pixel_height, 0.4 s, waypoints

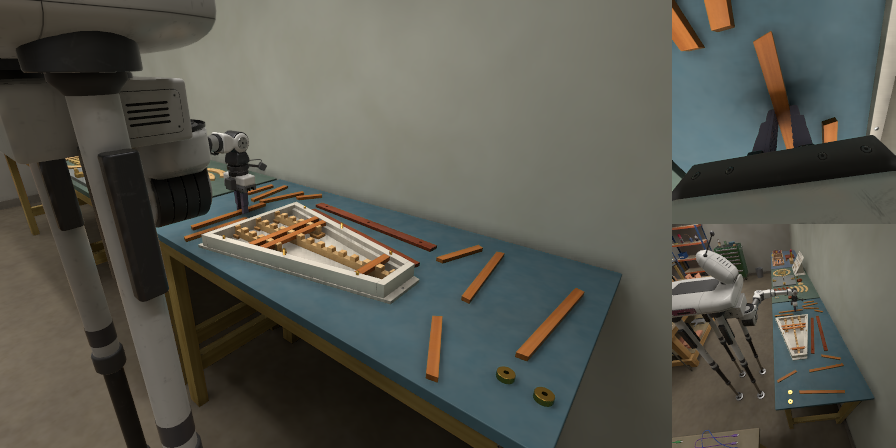R -315 449 1200, 0 100 0, 75 0 -66, 18. Base. Camera 468, 0 39 92, 100 1 0

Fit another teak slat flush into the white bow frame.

R240190087499513500482 B500500500
